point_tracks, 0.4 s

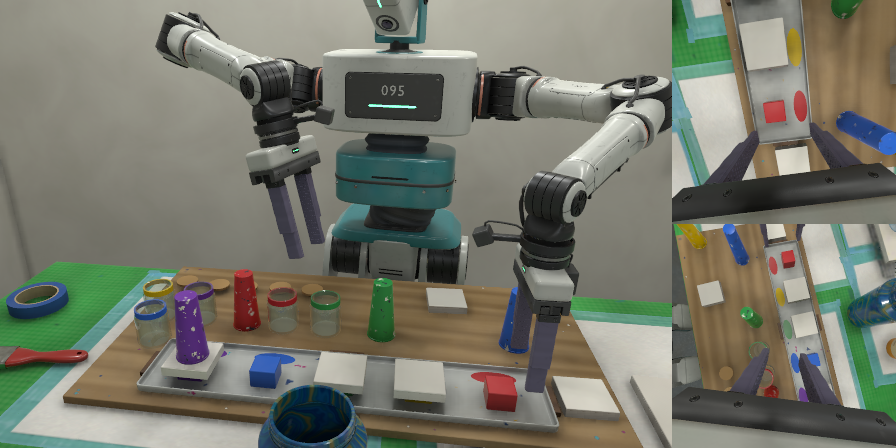R -49 32 836, 22 94 24, -48 32 -81, 55. L 286 205 767, 0 93 37, 12 -36 92, 93. Base. Camera 562, 0 -93 -37
0: (287.0, 171.3, 0.807)
1: (317.0, 234.6, 0.866)
2: (292.4, 250.9, 0.805)
10: (537.7, 289.0, 0.724)
11: (518.0, 338.2, 0.820)
12: (534.9, 384.5, 0.715)
base: (0.000, 0.000, 0.000)

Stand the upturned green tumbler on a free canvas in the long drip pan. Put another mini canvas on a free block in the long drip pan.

0: (352.3, 188.1, 0.858)
1: (376.7, 246.6, 0.918)
2: (357.9, 263.0, 0.857)
10: (593.5, 296.9, 0.724)
11: (567.2, 344.7, 0.821)
12: (592.0, 392.3, 0.716)
